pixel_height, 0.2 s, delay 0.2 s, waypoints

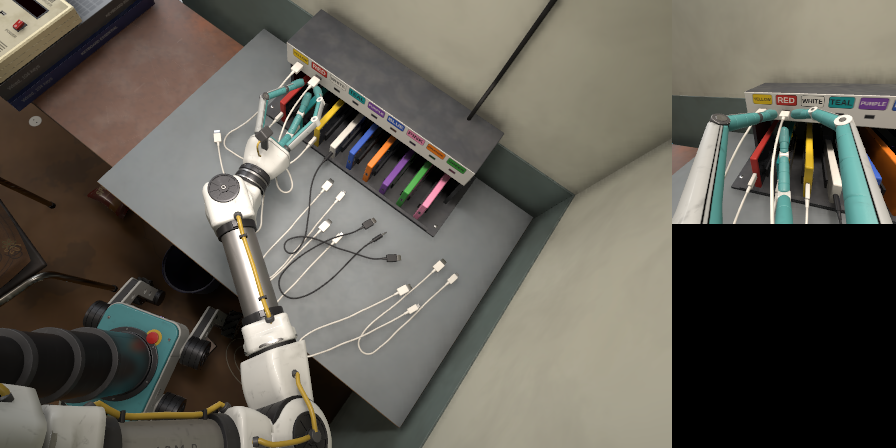R 1 693 496, 43 6 90, 76 52 -39, 24, tips 0 -18 200, 16 10 200, -16 9 199. Base. Camera 841, 8 95 31, 100 -8 0

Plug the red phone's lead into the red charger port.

R305090148489504480501t500500500i501500500m499500500 B500499500
